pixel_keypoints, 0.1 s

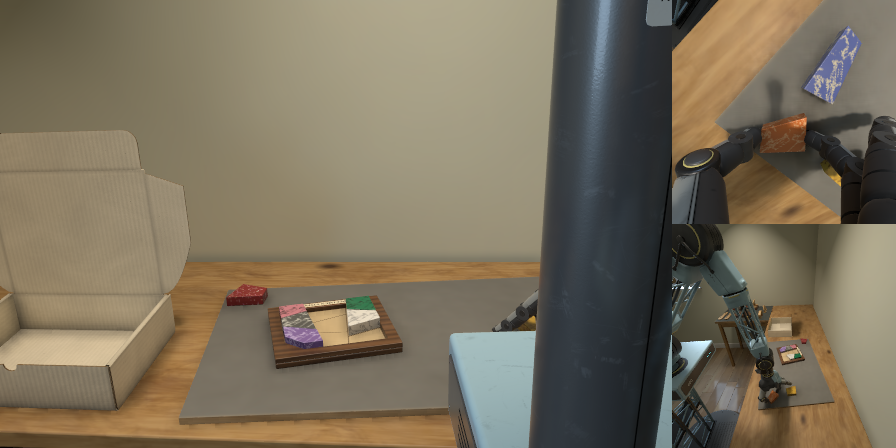R 360 193 930, 2 94 35, -67 -25 70, 54, tips 0 -40 176, 30 116 165, 0 37 178, -30 119 161. Base. Camera 544, -5 -94 -33

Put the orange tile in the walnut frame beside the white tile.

R749576498758698503722675492t500519495i500495504m500472492r500492506 B500500500
